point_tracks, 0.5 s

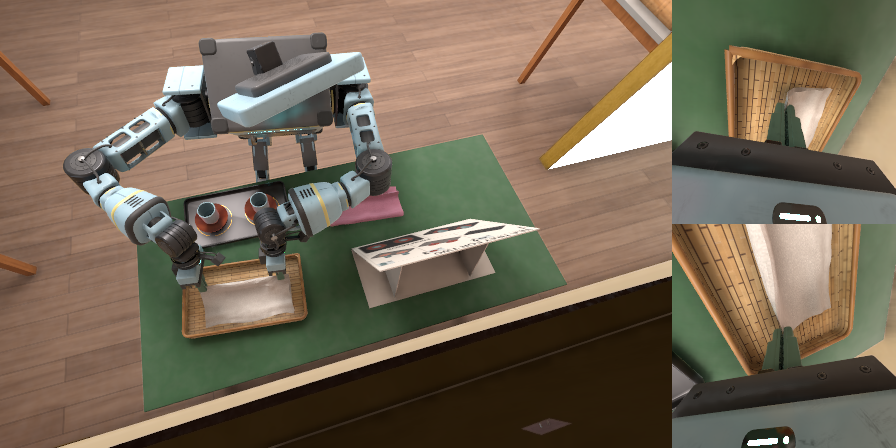R -386 181 939, 1 70 71, 16 70 -69, 2. L -164 150 963, 1 70 72, 15 71 -69, 2. Base. Camera 999, 4 -40 -91
0: (187.7, 259.8, 0.854)
1: (202.0, 282.4, 0.947)
2: (201.0, 288.8, 0.931)
10: (273.7, 247.4, 0.877)
11: (279.7, 276.5, 0.956)
12: (279.5, 270.5, 0.971)
base: (0.000, 0.000, 0.000)

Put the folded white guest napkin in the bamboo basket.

0: (189.9, 256.4, 0.877)
1: (204.1, 276.1, 0.976)
2: (203.2, 283.5, 0.959)
10: (274.1, 244.5, 0.902)
11: (280.0, 270.9, 0.986)
12: (279.7, 265.4, 0.999)
